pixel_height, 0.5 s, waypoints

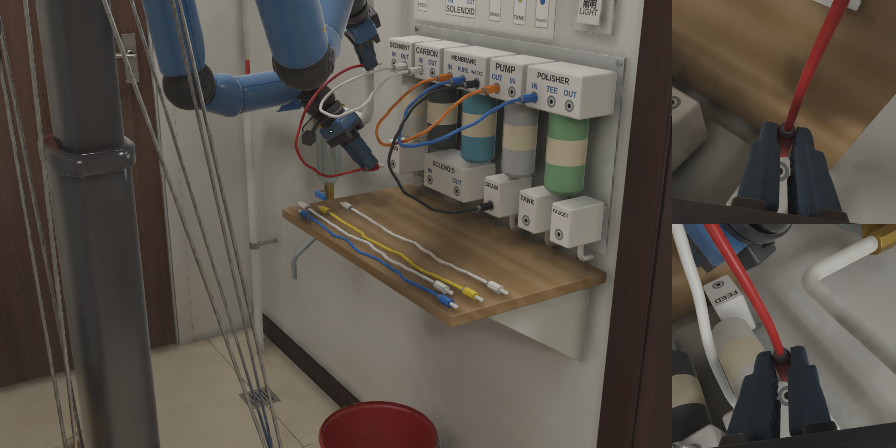R 63 278 1775, 25 79 56, -44 -42 79, 13. L 64 503 1776, 61 79 -8, -44 42 79, 13. Base. Camera 590, -1 34 94, 100 2 0

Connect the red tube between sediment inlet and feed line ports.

R369059313500500500488 L369162087500500500488 B500500500
